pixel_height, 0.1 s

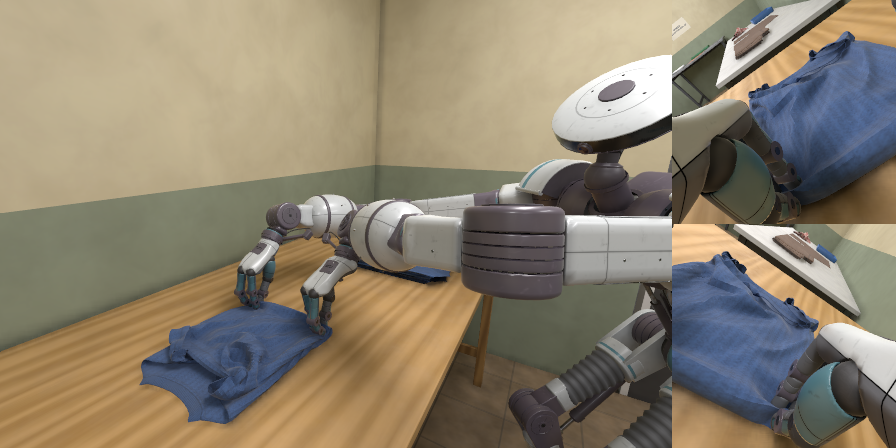R -216 428 828, -6 99 -9, -57 -10 -82, 0, tips 21 47 153, 29 66 155, 6 65 154. L -42 427 706, -7 99 -9, 58 11 81, 2, tips 21 -37 154, 34 -57 153, 6 -62 154. Base. Camera 454, 0 24 97, 100 0 0

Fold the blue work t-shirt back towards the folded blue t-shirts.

R255301023500500500500t503523491i499483493m501493497 L316325025500500500498t502472491i495512495m501507497 B500500500
